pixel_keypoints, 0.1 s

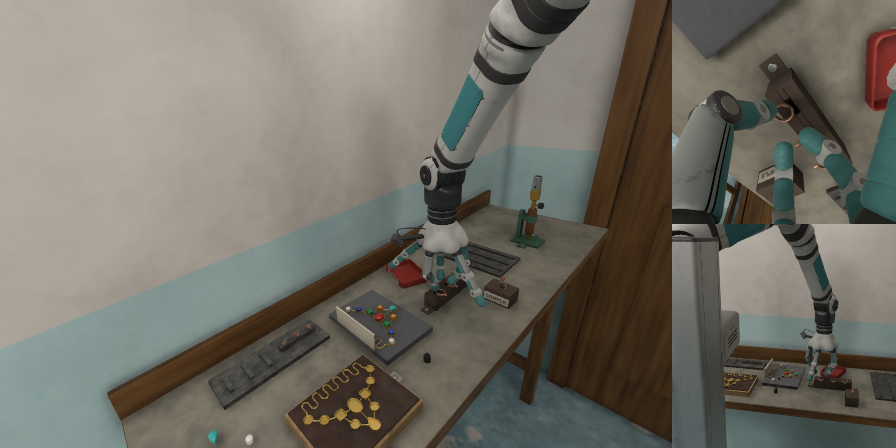R 241 128 734, 11 92 38, 75 -33 57, 29, tips 0 -24 147, 112 -37 129, 13 18 147, -13 18 147, -111 -36 131. Base. Camera 501, -9 -91 -40

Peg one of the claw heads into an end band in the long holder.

R605508475597589480608563506t500489500i500500500m507510500r493509500l497499497 B500500500
